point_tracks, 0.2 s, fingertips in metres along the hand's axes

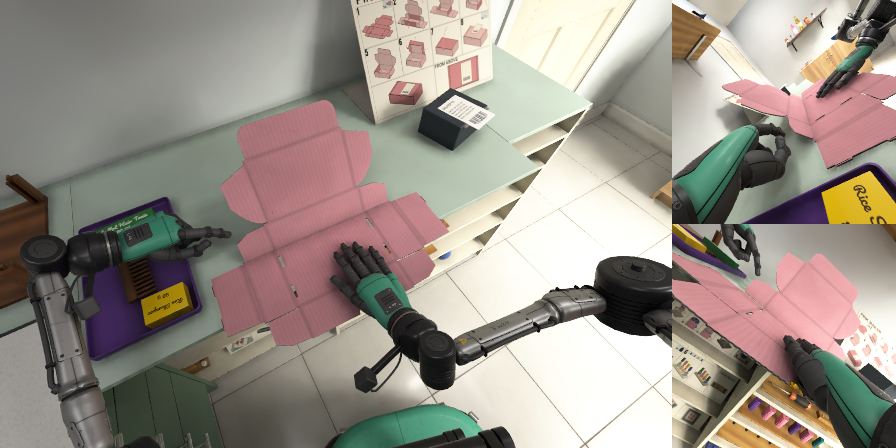R 51 148 638, -17 22 96, -44 -89 13, 29, tips 55 104 75, 27 143 97, 4 153 102, -18 145 98, -40 123 85. L -265 52 613, 37 30 88, -74 66 9, 0, tips 33 -78 94, 29 -110 121, 6 -40 64, -10 -37 59, -22 -38 54. Base. Camera 1464, -3 -56 -83
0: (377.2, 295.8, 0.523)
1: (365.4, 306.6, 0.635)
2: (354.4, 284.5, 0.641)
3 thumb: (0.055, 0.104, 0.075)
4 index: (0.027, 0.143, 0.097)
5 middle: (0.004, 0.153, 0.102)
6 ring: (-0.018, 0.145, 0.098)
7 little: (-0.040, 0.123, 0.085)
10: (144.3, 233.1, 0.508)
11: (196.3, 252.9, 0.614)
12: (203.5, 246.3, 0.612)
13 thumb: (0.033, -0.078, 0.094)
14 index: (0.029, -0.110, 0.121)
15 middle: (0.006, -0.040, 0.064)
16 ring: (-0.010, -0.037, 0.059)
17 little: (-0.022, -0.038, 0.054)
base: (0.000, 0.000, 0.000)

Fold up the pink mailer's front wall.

0: (376.4, 288.4, 0.508)
1: (365.1, 301.9, 0.619)
2: (355.2, 283.1, 0.626)
3 thumb: (0.056, 0.104, 0.074)
4 index: (0.026, 0.139, 0.101)
5 middle: (0.009, 0.140, 0.114)
6 ring: (-0.018, 0.142, 0.101)
10: (137.5, 241.6, 0.469)
11: (184.7, 267.3, 0.575)
12: (193.5, 260.3, 0.577)
15 middle: (0.006, -0.041, 0.064)
